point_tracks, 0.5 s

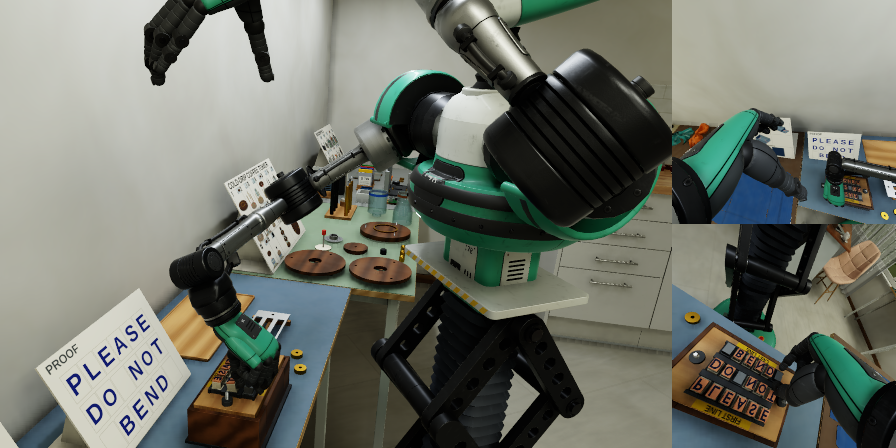R -140 263 825, -18 91 37, 96 24 -11, 10, tips 15 29 124, 16 63 126, 7 45 63, -10 43 56, -22 42 51. L -135 -172 556, -17 78 60, 94 -5 34, 96, tips 15 12 123, 21 -106 124, 4 -106 125, -13 -107 122, -28 -104 102. Base. Camera 611, 6 -95 -31
0: (259.2, 322.1, 0.780)
1: (241.7, 380.4, 0.827)
2: (258.7, 385.4, 0.823)
3: (0.015, 0.029, 0.124)
4: (0.016, 0.063, 0.126)
5: (0.007, 0.045, 0.063)
6: (-0.010, 0.043, 0.056)
7: (-0.022, 0.042, 0.051)
10: (216.7, -51.9, 0.484)
11: (265.0, 70.7, 0.576)
12: (158.1, 65.3, 0.537)
13: (0.015, 0.012, 0.123)
14: (0.021, -0.106, 0.124)
15: (0.004, -0.106, 0.125)
16: (-0.013, -0.107, 0.122)
17: (-0.028, -0.104, 0.102)
base: (0.000, 0.000, 0.000)

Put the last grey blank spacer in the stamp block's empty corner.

0: (259.6, 307.3, 0.780)
1: (242.6, 366.3, 0.827)
2: (259.2, 372.0, 0.822)
5: (0.007, 0.045, 0.064)
6: (-0.010, 0.042, 0.058)
7: (-0.022, 0.041, 0.052)
10: (216.6, -51.9, 0.484)
11: (264.9, 70.8, 0.576)
12: (158.1, 65.3, 0.537)
